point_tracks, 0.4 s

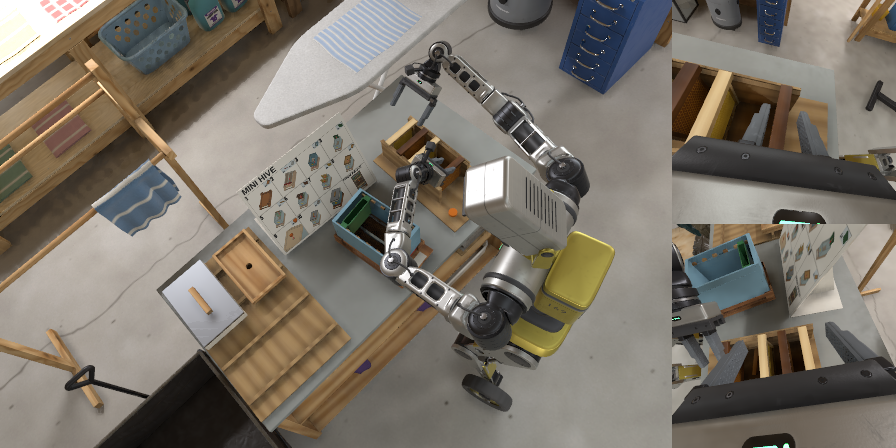R 227 -357 1733, -41 77 49, -66 -62 42, 110. L 351 -187 1741, 67 -22 71, 65 64 -41, 39. Base. Camera 2486, -16 -42 -89
0: (424.8, 77.3, 1.674)
1: (421.0, 122.2, 1.706)
2: (391.9, 100.3, 1.760)
10: (424.0, 170.3, 1.655)
11: (451.5, 170.2, 1.728)
12: (438.0, 159.3, 1.753)
base: (0.000, 0.000, 0.000)

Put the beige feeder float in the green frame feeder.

0: (424.8, 77.2, 1.674)
1: (421.0, 122.2, 1.706)
2: (391.9, 100.2, 1.760)
10: (426.0, 173.7, 1.686)
11: (452.9, 173.4, 1.759)
12: (439.6, 162.7, 1.783)
